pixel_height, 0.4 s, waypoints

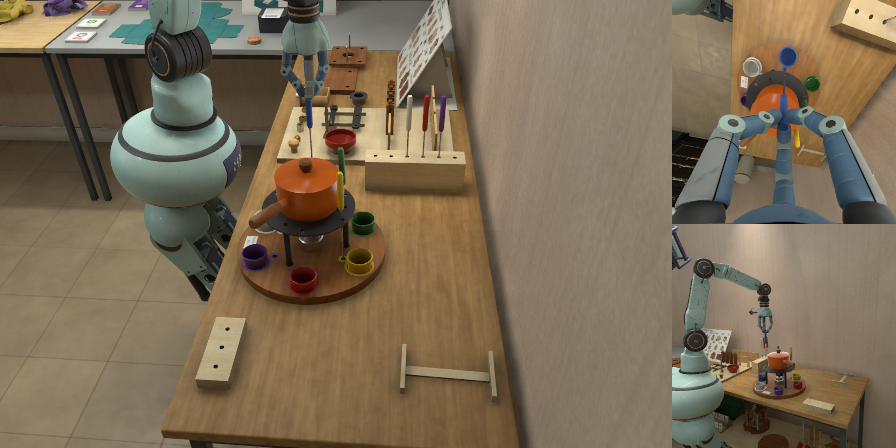R -73 528 1113, -1 100 0, 94 1 -35, 6, tips 0 -11 145, 10 5 146, -9 5 145. Base. Camera 882, -2 62 79, 100 3 0

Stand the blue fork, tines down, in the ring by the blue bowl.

R308115299502500500511t500522486i473484478m526485479 B500500500
